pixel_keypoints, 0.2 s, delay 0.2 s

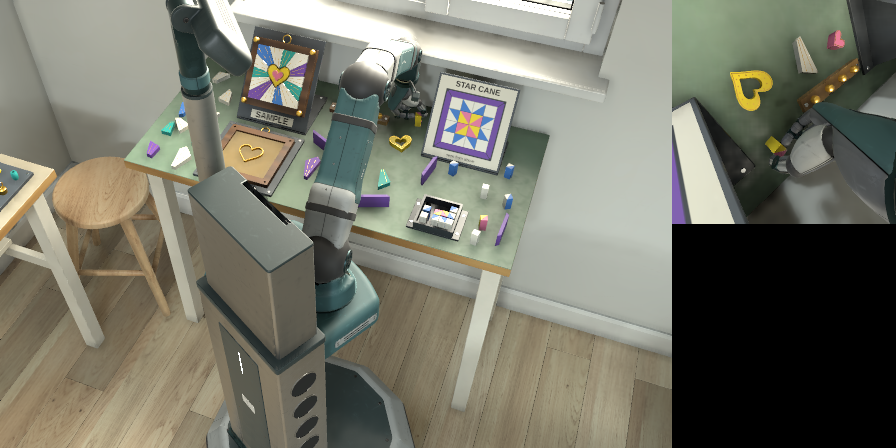R 219 -287 1982, 67 40 63, -73 20 65, 2, tips 15 33 124, 18 60 109, 6 40 64. Base. Camera 2108, 0 -66 -75

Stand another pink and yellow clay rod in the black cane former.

R553291490584326491580327489t501505499i500499500m500500500
